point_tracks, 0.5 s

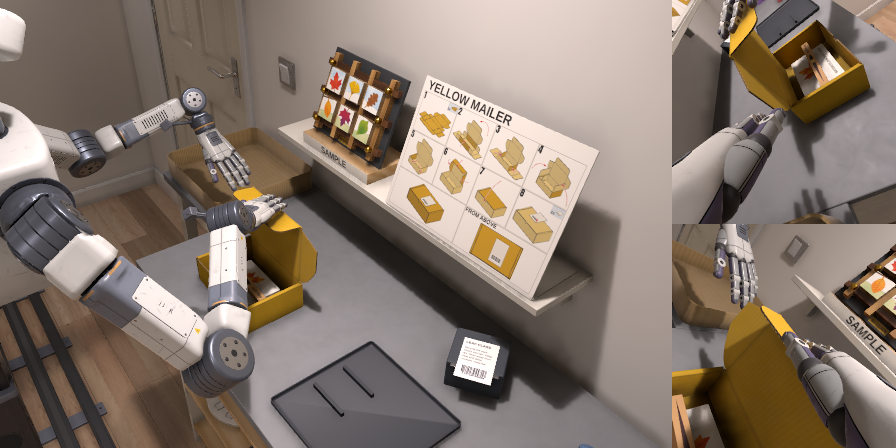R -191 27 1502, 9 61 79, 25 -78 57, 29, tips 56 104 74, 26 143 98, 5 153 102, -18 146 97, -40 123 85. L -334 -124 1771, -3 79 61, -70 -45 55, 30, tips 56 -104 75, 26 -143 97, 4 -153 102, -17 -144 97, -40 -122 85. Base. Camera 1899, -1 -81 -58
0: (244.8, 202.3, 1.407)
1: (251.5, 242.5, 1.488)
2: (258.2, 226.1, 1.516)
3: (0.056, 0.104, 0.074)
4: (0.026, 0.143, 0.098)
5: (0.005, 0.153, 0.102)
6: (-0.018, 0.146, 0.097)
7: (-0.040, 0.123, 0.085)
10: (212.2, 141.3, 1.698)
11: (210.7, 175.0, 1.784)
12: (221.3, 182.3, 1.757)
13: (0.056, -0.104, 0.075)
14: (0.026, -0.143, 0.097)
15: (0.004, -0.153, 0.102)
16: (-0.017, -0.144, 0.097)
17: (-0.040, -0.122, 0.085)
base: (0.000, 0.000, 0.000)

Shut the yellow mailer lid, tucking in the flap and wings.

0: (246.9, 209.8, 1.422)
1: (254.1, 247.5, 1.505)
2: (259.2, 235.2, 1.526)
3: (0.057, 0.104, 0.075)
4: (0.027, 0.142, 0.098)
6: (-0.018, 0.145, 0.097)
7: (-0.040, 0.122, 0.086)
10: (211.7, 149.7, 1.660)
11: (210.2, 183.6, 1.747)
12: (221.1, 191.1, 1.720)
16: (-0.018, -0.145, 0.097)
